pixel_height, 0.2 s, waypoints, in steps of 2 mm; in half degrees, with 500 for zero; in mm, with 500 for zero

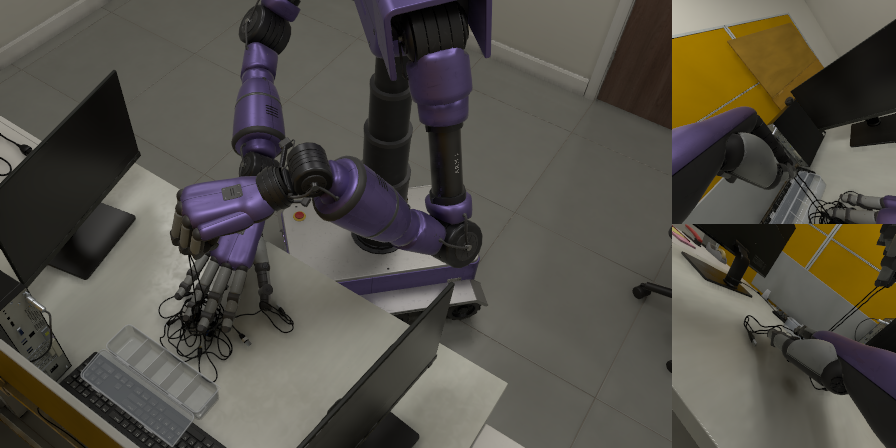R -223 1579 1025, -10 95 -30, -29 -31 -90, 89, tips 120 154 151, 60 256 162, 10 282 160, -39 258 165, -86 214 146. L -297 1231 926, -42 90 -11, 87 44 22, 0, tips 28 -67 219, 30 -87 219, 11 -79 109, -18 -75 98, -39 -73 89. Camera 2286, 1 78 63, 100 -2 0

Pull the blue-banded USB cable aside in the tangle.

R240296351503500498499t500500500m500502493r501499502l499503495 L187240536498501507500t502468489i505527489m500500500r500500499l501500500
